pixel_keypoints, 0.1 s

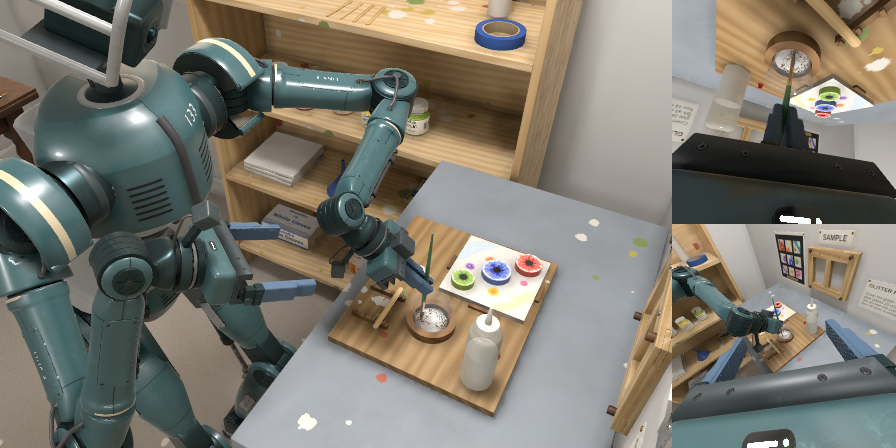R -65 45 781, 85 -1 53, 44 57 -70, 110. L 155 105 1036, 71 58 40, 15 -67 73, 8. Base. Camera 1726, -3 -74 -67

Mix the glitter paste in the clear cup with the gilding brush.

R362556500 L548540487594591485594605490 B500500500
